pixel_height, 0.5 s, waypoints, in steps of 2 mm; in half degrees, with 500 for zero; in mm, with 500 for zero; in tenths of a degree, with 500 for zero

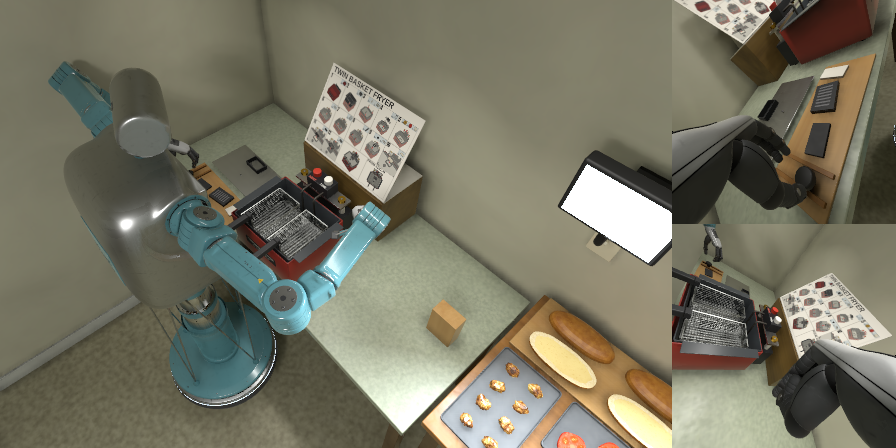R 59 1007 756, 0 100 0, -3 0 100, 0, tips 21 44 81, 17 48 124, 6 44 75. L -612 1259 1301, 0 100 0, -98 0 -17, 44, tips 15 -17 124, 21 -77 125, 4 -76 125. Base. Camera 2139, -1 78 62, 100 1 0

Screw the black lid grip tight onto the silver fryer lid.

R359235566t500500500i500501500m500500500 L188172417500500500501t500500500i500500500m500500500 B500500500
